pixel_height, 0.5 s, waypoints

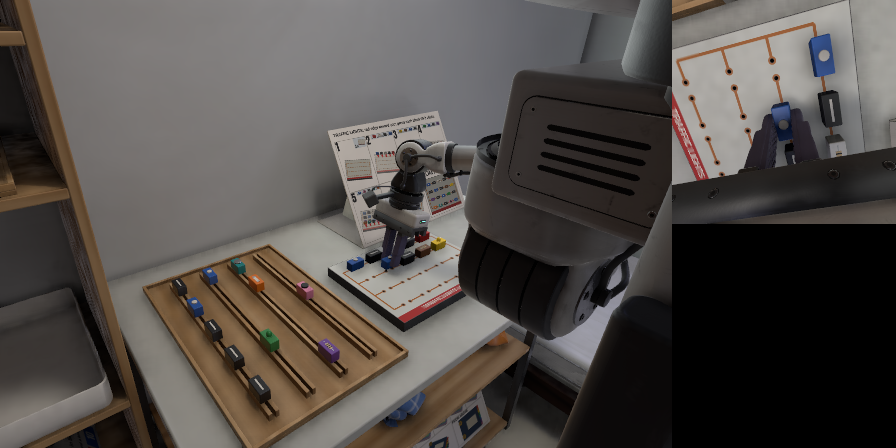R 126 468 769, -16 98 -12, -61 0 79, 17. Base. Camera 522, 1 45 89, 100 -2 0

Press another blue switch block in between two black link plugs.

R389263041500500500483 B500500500
